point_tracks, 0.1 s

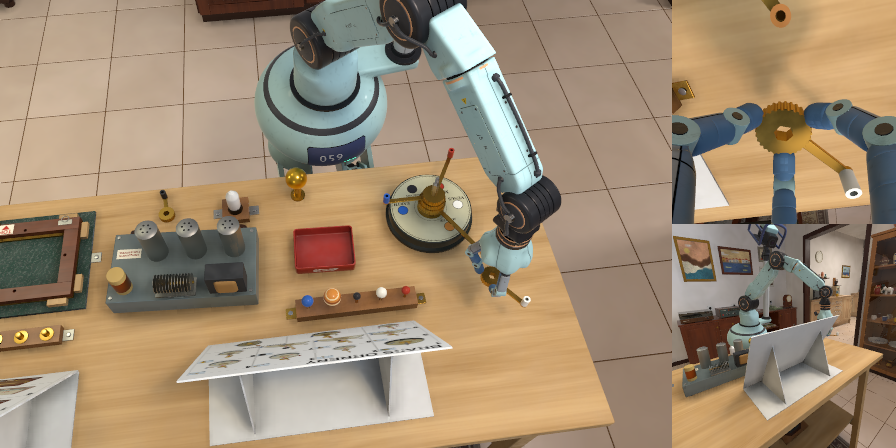R 306 100 1137, 0 53 85, 84 47 -29, 35, tips 0 -26 146, 22 12 146, -22 13 146. Base. Camera 1128, 0 -52 -85
0: (507.1, 243.5, 1.035)
1: (478.9, 267.2, 1.145)
2: (504.8, 281.2, 1.129)
3: (0.000, -0.026, 0.146)
4: (0.022, 0.012, 0.146)
5: (-0.022, 0.013, 0.146)
base: (0.000, 0.000, 0.000)

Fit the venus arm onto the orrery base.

0: (498.7, 222.3, 1.035)
1: (473.8, 250.9, 1.141)
2: (494.0, 258.3, 1.133)
3: (0.000, -0.011, 0.140)
4: (0.003, 0.002, 0.137)
5: (-0.002, 0.001, 0.136)
